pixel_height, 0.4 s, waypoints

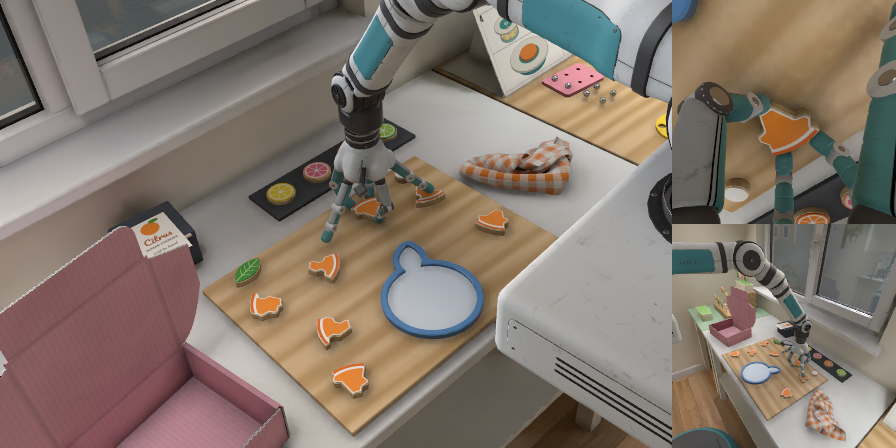R -28 896 1048, 0 100 0, -52 0 85, 52, tips 0 -34 146, 110 -36 132, 20 28 146, -20 27 146, -110 -36 132. Base. Camera 926, -6 66 75, 100 10 0

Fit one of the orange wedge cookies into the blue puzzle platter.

R368197052500500500484t500509497i490503507m496494498r504494498l510503507 B500499500
